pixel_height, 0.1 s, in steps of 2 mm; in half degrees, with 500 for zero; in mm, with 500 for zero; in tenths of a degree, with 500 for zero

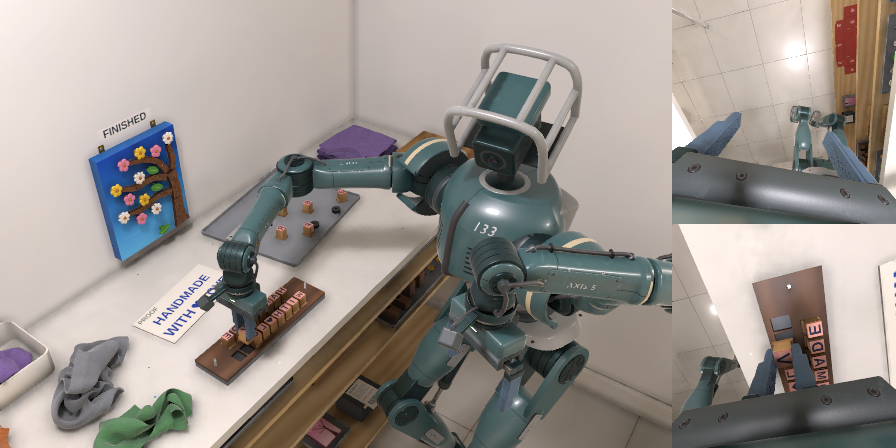R -216 1048 1044, 0 100 0, -80 0 59, 21. L 202 763 664, 0 100 0, -48 0 88, 110. Base. Camera 1927, -1 59 81, 100 1 0

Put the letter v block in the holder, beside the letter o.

R244330438500500500492 L478373582 B500500500
